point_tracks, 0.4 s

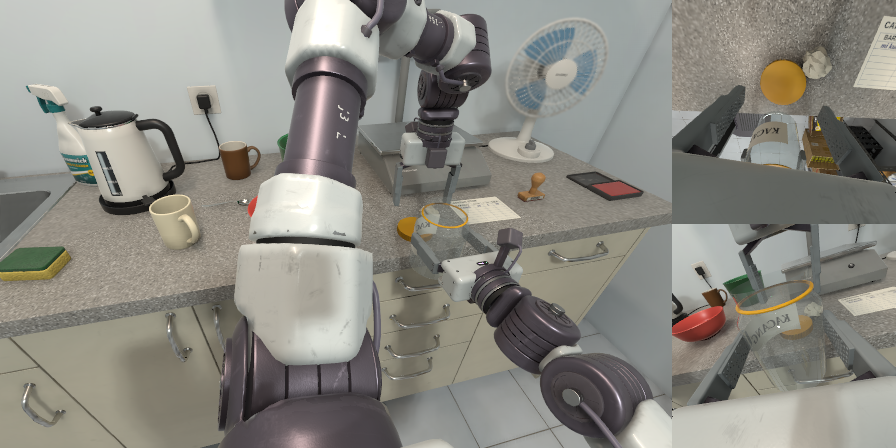R 199 23 573, -23 -51 83, 97 -13 19, 93. L 185 -54 659, 0 81 59, 100 -2 1, 98. Camera 433, 0 -81 -59
0: (480.7, 277.4, 0.473)
1: (412.9, 239.7, 0.563)
2: (467.8, 231.3, 0.584)
10: (430.7, 144.5, 0.589)
11: (448.0, 197.6, 0.660)
12: (393.5, 198.3, 0.658)

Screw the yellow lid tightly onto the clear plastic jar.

0: (480.6, 277.3, 0.474)
1: (414.3, 239.5, 0.563)
2: (466.3, 231.5, 0.583)
10: (428.1, 155.3, 0.602)
11: (445.3, 206.2, 0.673)
12: (391.9, 207.0, 0.671)
